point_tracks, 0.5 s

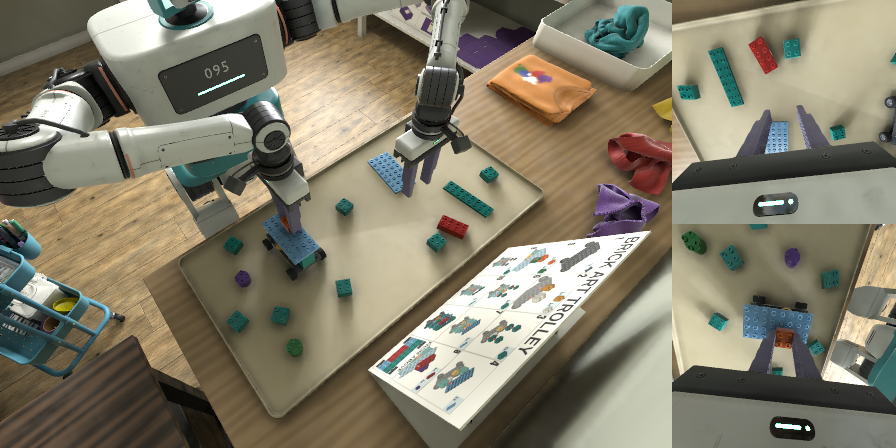R -98 -9 790, 4 54 84, -62 -65 44, 30. L 182 -90 842, 5 54 84, -78 54 -31, 48. Base. Camera 761, -5 -54 -84
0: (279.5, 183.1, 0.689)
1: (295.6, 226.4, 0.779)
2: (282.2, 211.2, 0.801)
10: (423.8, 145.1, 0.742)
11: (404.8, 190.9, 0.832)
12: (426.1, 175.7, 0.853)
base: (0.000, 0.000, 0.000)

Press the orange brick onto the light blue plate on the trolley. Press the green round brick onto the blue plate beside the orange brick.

0: (280.9, 188.9, 0.703)
1: (292.5, 226.2, 0.799)
2: (287.2, 220.2, 0.808)
10: (423.7, 144.9, 0.742)
11: (404.7, 190.7, 0.832)
12: (426.1, 175.5, 0.853)
